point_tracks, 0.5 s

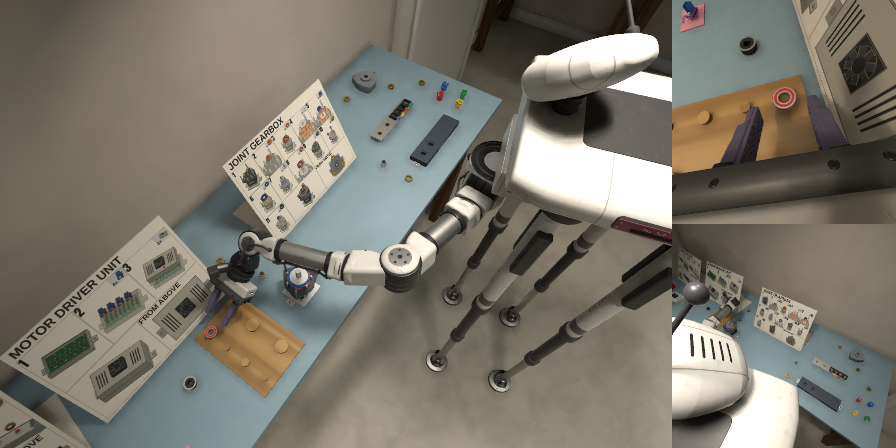R -308 237 1098, -47 86 21, -79 -52 33, 48. Base. Camera 1968, -1 -53 -85
0: (236.4, 275.7, 1.073)
1: (226.0, 321.7, 1.087)
2: (207.9, 306.4, 1.109)
base: (0.000, 0.000, 0.000)

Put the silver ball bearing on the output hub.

0: (236.9, 279.6, 1.074)
1: (224.9, 324.9, 1.088)
2: (207.7, 308.7, 1.112)
